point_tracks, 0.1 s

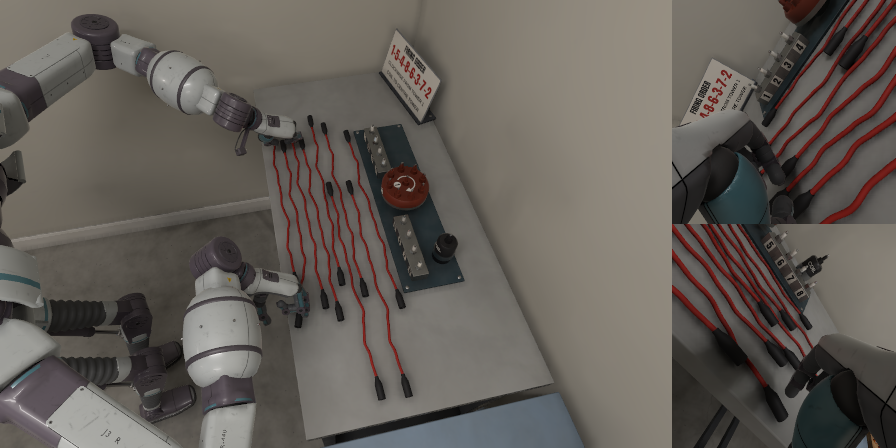R -125 227 1031, 9 82 57, 98 -18 10, 49, tips 22 11 153, 21 105 154, 9 55 93. L -173 -262 1322, -8 15 99, -98 18 -10, 5, tips 24 -40 133, 26 -76 135, 9 -54 93. Base. Camera 1835, 0 -53 -85
0: (276.7, 278.2, 0.963)
1: (271.1, 316.8, 1.027)
2: (298.4, 311.3, 1.035)
3: (0.022, 0.011, 0.153)
4: (0.021, 0.105, 0.154)
5: (0.009, 0.055, 0.093)
10: (278.4, 126.5, 1.204)
11: (276.7, 141.4, 1.321)
12: (284.5, 140.2, 1.324)
13: (0.024, -0.040, 0.133)
14: (0.026, -0.076, 0.135)
15: (0.009, -0.054, 0.093)
base: (0.000, 0.000, 0.000)

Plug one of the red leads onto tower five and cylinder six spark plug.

0: (278.0, 277.6, 0.965)
1: (272.2, 315.9, 1.030)
2: (299.0, 311.0, 1.036)
3: (0.022, 0.012, 0.153)
4: (0.021, 0.103, 0.154)
5: (0.009, 0.055, 0.094)
10: (278.7, 129.3, 1.214)
11: (277.1, 143.5, 1.331)
12: (285.0, 142.3, 1.333)
15: (0.008, -0.054, 0.093)
